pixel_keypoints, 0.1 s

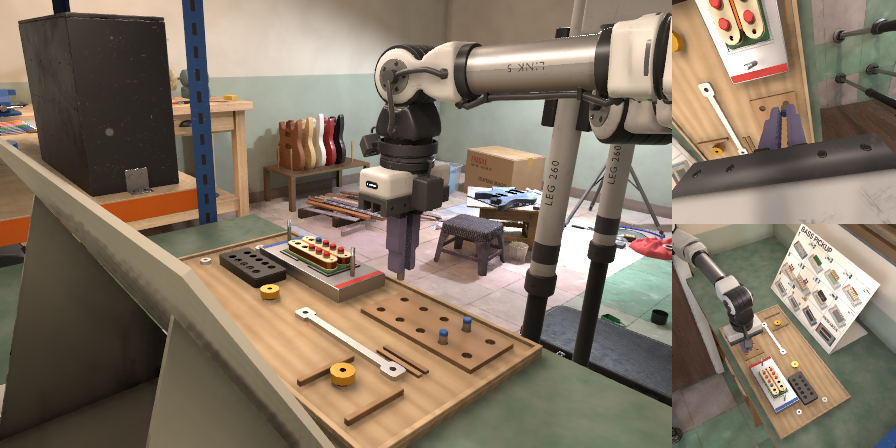R 82 46 640, -1 95 32, 77 -20 61, 9. Camera 316, 1 -95 -32

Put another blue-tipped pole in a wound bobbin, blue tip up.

R544370519535512523546508514
